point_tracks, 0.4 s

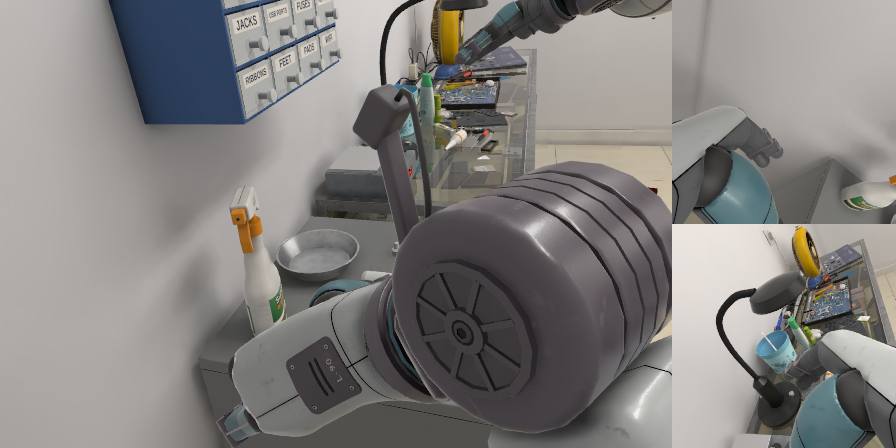R 248 -321 950, -76 47 45, 31 -35 89, 119, tips 21 -14 152, 34 130 154, 9 130 155. L -13 95 415, 8 10 99, 82 -57 -1, 119, tips 21 13 152, 30 -130 154, 6 -130 154. Camera 468, -11 -88 -47
0: (525.0, 11.2, 0.896)
1: (463.1, 54.9, 0.888)
2: (468.6, 51.5, 1.011)
3: (0.021, -0.014, 0.152)
4: (0.034, 0.130, 0.154)
5: (0.009, 0.130, 0.155)
10: (296.0, 363.2, 0.296)
11: (388.4, 289.9, 0.414)
12: (250.3, 386.1, 0.415)
13: (0.021, 0.013, 0.152)
14: (0.030, -0.130, 0.154)
15: (0.006, -0.130, 0.154)

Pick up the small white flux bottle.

0: (518.3, 11.7, 0.904)
1: (460.3, 57.7, 0.899)
2: (461.1, 51.4, 1.010)
3: (0.021, -0.003, 0.153)
4: (0.034, 0.117, 0.154)
5: (0.009, 0.120, 0.155)
10: (300.4, 338.8, 0.314)
11: (390.2, 290.6, 0.429)
12: (263.0, 361.1, 0.434)
13: (0.021, 0.003, 0.153)
14: (0.030, -0.119, 0.155)
15: (0.006, -0.120, 0.154)
